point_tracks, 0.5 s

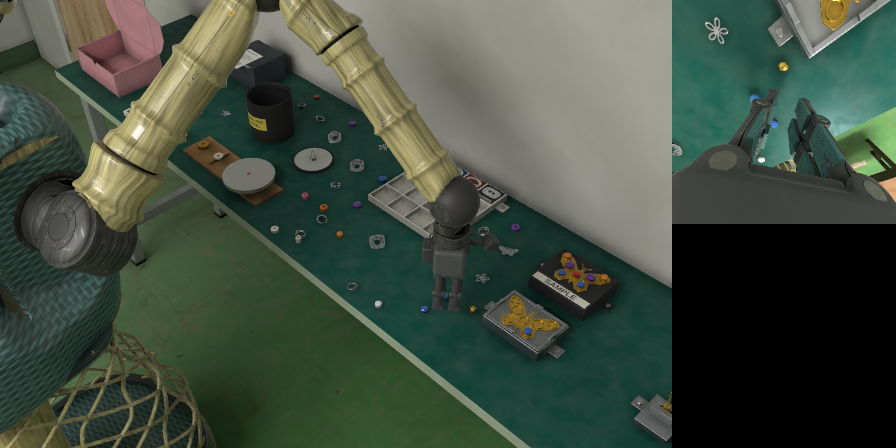R 208 134 1439, 5 74 67, -17 67 -73, 24. Camera 1923, -5 -75 -66
0: (449.6, 248.2, 1.359)
1: (447.1, 285.7, 1.455)
2: (445.5, 303.1, 1.423)

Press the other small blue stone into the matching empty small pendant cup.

0: (435.4, 253.2, 1.379)
1: (434.1, 289.9, 1.475)
2: (430.9, 306.9, 1.444)
